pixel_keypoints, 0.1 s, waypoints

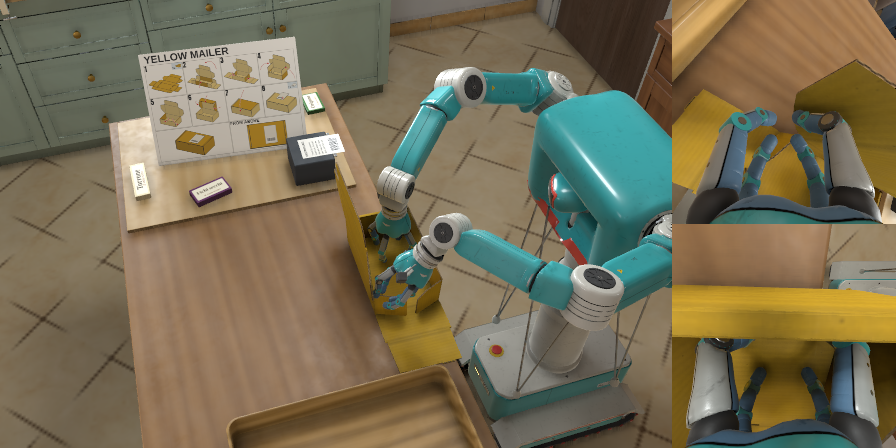R 136 57 1734, 1 68 73, 88 35 -33, 65, tips 0 -39 123, 39 0 123, 0 39 123, -40 0 123. L 107 155 1502, -57 66 48, -80 -34 -49, 28, tips 0 21 124, 20 0 123, 0 -20 123, -20 0 123. Base. Camera 1329, -2 -68 -73

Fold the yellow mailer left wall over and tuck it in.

R557487505538526505571546504t500499500i502500501m500507501r499500499 L597538497562594505578596503t500499499i500500500m500500500r500500500 B500500500
